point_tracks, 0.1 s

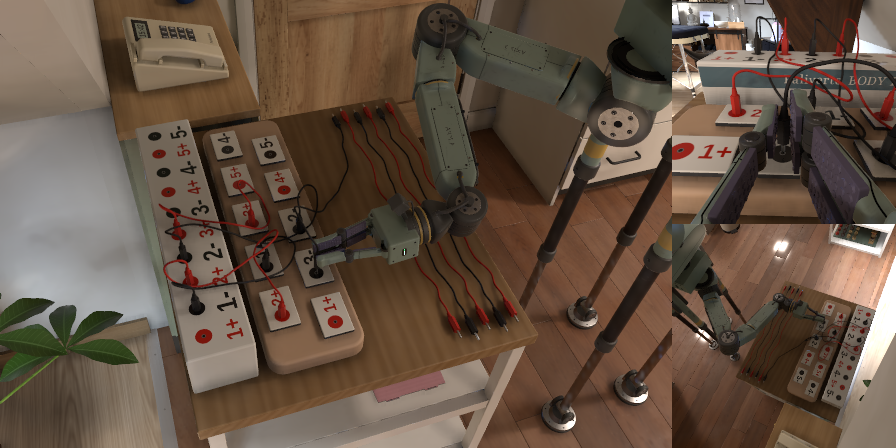R -18 48 1071, -94 28 -18, -33 -73 60, 10. Base. Camera 920, 4 -66 -75
0: (393.1, 231.9, 1.093)
1: (326.9, 259.8, 1.062)
2: (321.1, 246.0, 1.080)
base: (0.000, 0.000, 0.000)

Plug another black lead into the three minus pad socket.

0: (391.6, 233.2, 1.094)
1: (324.6, 258.9, 1.067)
2: (320.7, 249.5, 1.079)
